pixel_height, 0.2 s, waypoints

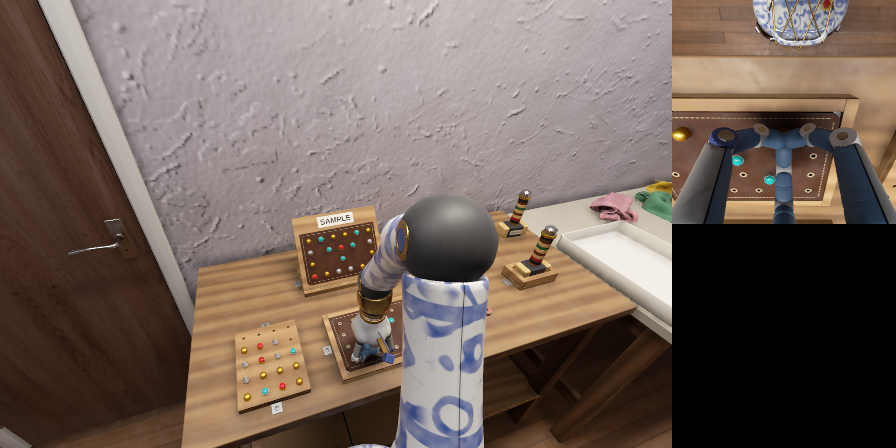R 82 698 434, 0 100 0, -98 0 22, 0, tips 0 -7 133, 7 4 133, -7 4 133. Base. Camera 730, 0 57 82, 100 0 0

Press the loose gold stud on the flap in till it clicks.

R367355018500500500500t500505498i493496496m506497496 B500500500
